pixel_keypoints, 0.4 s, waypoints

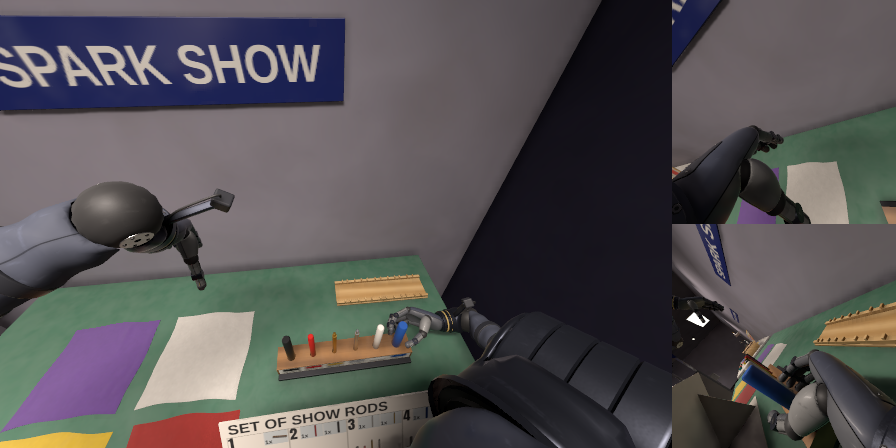R 183 318 640, -75 46 -48, -66 -46 59, 42, tips 15 18 124, 21 75 125, 4 75 125, -13 76 122, -28 78 109. L -277 76 449, 0 77 64, 50 56 -66, 96, tips 15 12 123, 21 -106 124, 4 -106 125, -13 -107 122, -28 -104 102. Base. Head -30 40. Camera 1551, 0 -77 -64

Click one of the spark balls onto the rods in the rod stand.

R594612516583665514562638520t500497500i500503500m500503500r500503500l500503500 L333484500 B500500500
